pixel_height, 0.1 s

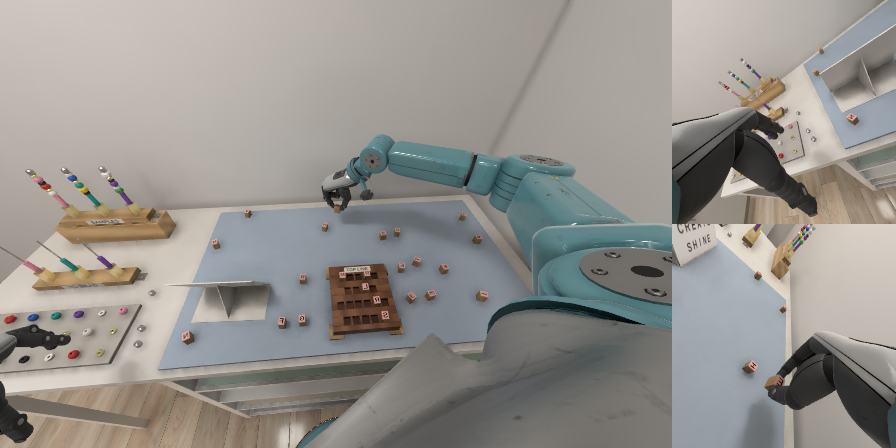R 3 450 529, 5 99 13, -93 0 36, 5, tips 15 31 124, 16 59 125, 7 44 65. L -421 391 73, 0 100 0, 40 0 -92, 96, tips 15 12 123, 21 -106 124, 4 -106 125. Base. Head -35 45. Camera 551, 0 71 71, 100 0 0

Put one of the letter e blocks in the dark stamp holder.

R337207101499504501495t502515495i503485495m500501498 L040380160 E501500
